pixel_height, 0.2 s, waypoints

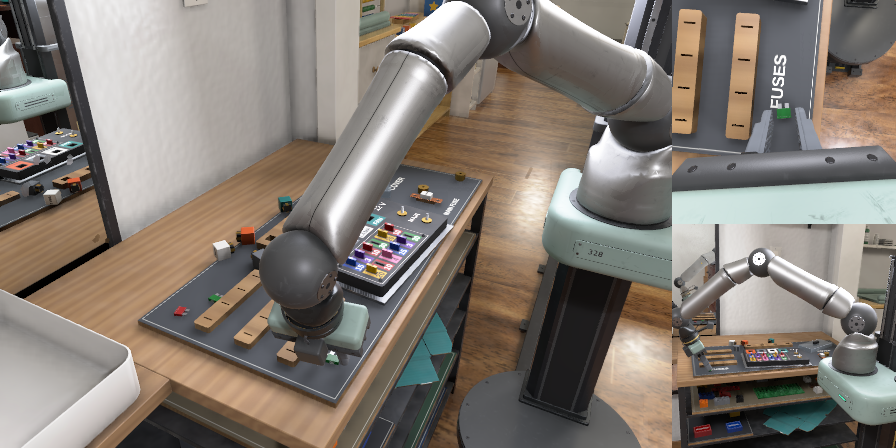R -5 487 511, 14 90 42, 95 0 -31, 26. Base. Camera 521, 0 49 87, 100 0 0

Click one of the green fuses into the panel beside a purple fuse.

R330352032516500495499 B500500500
